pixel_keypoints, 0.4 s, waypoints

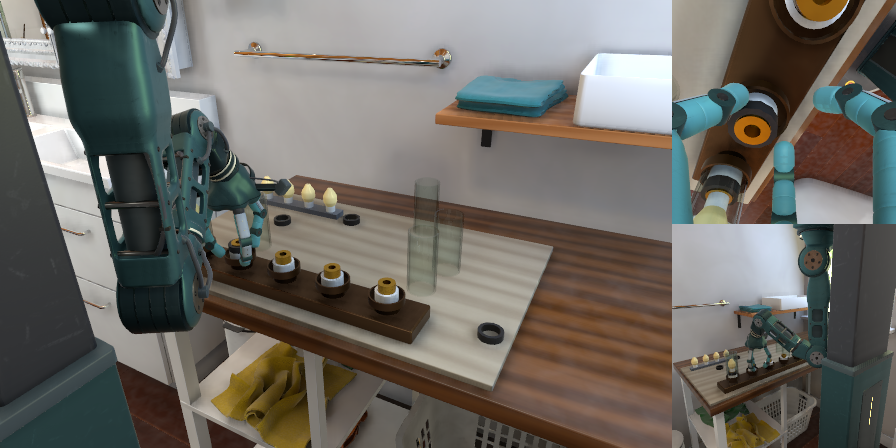R -174 45 929, 4 90 44, -57 39 -73, 55, tips 0 -39 153, 30 17 152, -30 17 152. Base. Camera 528, -4 -90 -44

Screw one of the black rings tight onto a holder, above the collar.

R394437519408521504398535533t500518495i482490493m518490493 B500500500
